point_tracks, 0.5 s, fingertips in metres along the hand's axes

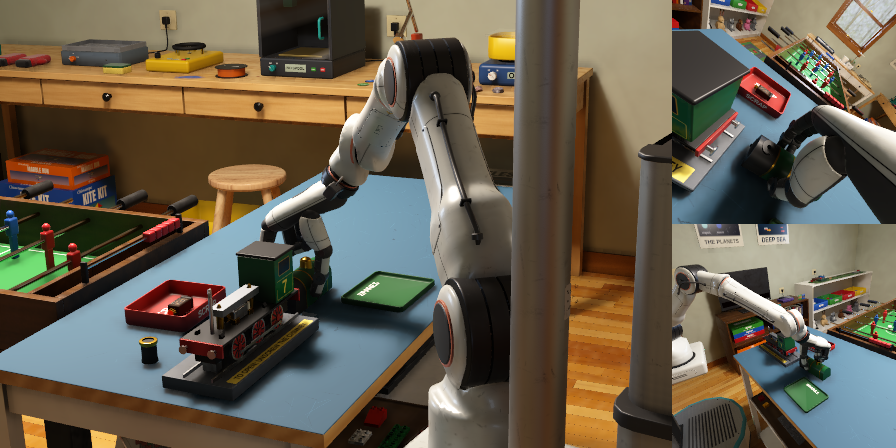R -70 105 1895, 3 95 30, -91 -9 41, 48, tips 21 30 177, 34 99 178, 9 100 178, -14 58 82, -31 58 74. Base. Camera 1482, -3 -95 -30
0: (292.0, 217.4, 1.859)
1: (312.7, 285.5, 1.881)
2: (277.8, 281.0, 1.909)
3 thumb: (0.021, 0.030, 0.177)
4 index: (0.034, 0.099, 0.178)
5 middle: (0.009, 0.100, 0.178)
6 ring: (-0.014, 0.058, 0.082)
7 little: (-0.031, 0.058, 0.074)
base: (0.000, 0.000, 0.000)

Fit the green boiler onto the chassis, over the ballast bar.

0: (291.6, 210.0, 1.855)
1: (308.5, 277.8, 1.880)
2: (281.1, 274.3, 1.901)
3 thumb: (0.023, 0.056, 0.171)
4 index: (0.032, 0.086, 0.175)
5 middle: (0.009, 0.088, 0.174)
6 ring: (-0.014, 0.061, 0.079)
7 little: (-0.031, 0.060, 0.073)
